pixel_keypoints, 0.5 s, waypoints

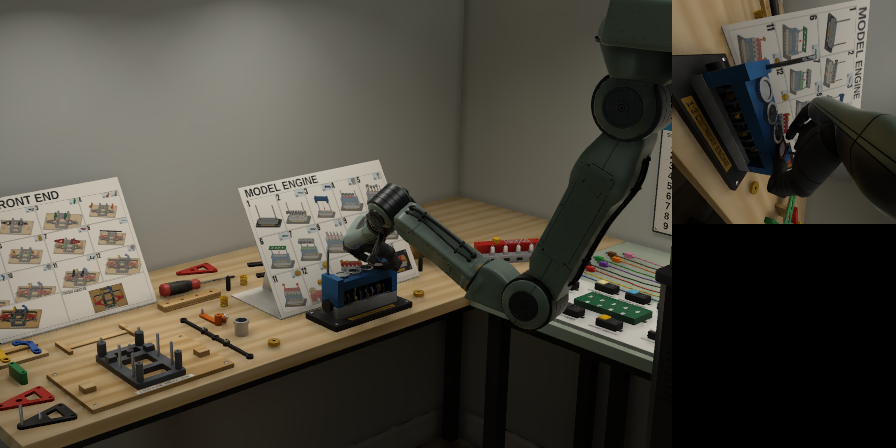R 95 88 2214, 40 58 70, -76 -21 61, 23, tips 22 27 129, 22 86 130, 8 52 90, -14 48 80. Base. Camera 1648, 0 -96 -29

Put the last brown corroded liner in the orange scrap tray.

R521511500549561501535555499t500505500i501495500m500500500r501499501 B500500500
